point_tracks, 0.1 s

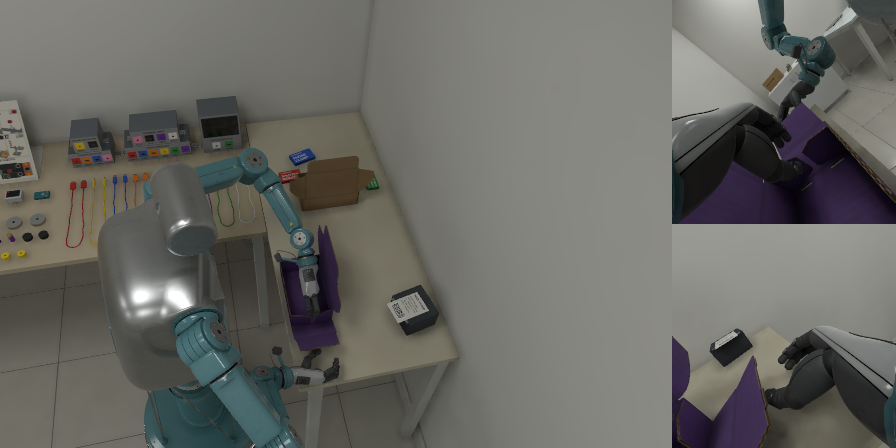R -28 407 1662, 45 -36 82, 86 43 -28, 44, tips 15 17 124, 21 76 125, 4 76 125. L -77 265 1717, 9 84 54, -24 -51 83, 34, tips 15 -22 124, 21 -71 125, 4 -71 126. Base. Camera 2387, 6 -63 -78
0: (306.2, 380.2, 1.564)
1: (316.7, 351.4, 1.671)
2: (334.7, 362.0, 1.653)
3: (0.015, 0.017, 0.124)
4: (0.021, 0.076, 0.125)
5: (0.004, 0.076, 0.125)
10: (305.8, 277.5, 1.652)
11: (308.6, 302.0, 1.739)
12: (312.1, 313.0, 1.694)
13: (0.015, -0.022, 0.124)
14: (0.021, -0.071, 0.125)
15: (0.004, -0.071, 0.126)
base: (0.000, 0.000, 0.000)

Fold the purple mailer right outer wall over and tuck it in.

0: (306.2, 380.2, 1.565)
1: (316.7, 351.4, 1.672)
2: (334.6, 361.9, 1.654)
3: (0.015, 0.017, 0.125)
4: (0.021, 0.075, 0.125)
10: (304.5, 265.0, 1.657)
11: (306.3, 288.6, 1.748)
12: (309.7, 299.9, 1.705)
